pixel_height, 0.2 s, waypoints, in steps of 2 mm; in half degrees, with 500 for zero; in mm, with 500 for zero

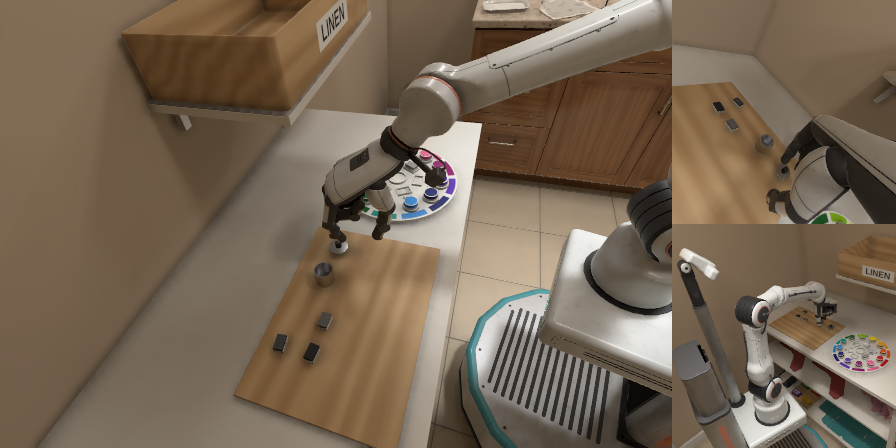R -17 548 490, 1 100 -1, -100 1 0, 30, tips 22 31 176, 22 103 178, 9 61 105, -14 57 93, -30 55 84. Camera 1438, -8 72 69, 99 11 0

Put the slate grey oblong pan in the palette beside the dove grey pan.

R347252444500511501499t500500500i500500500m500500500r500500500l501500500
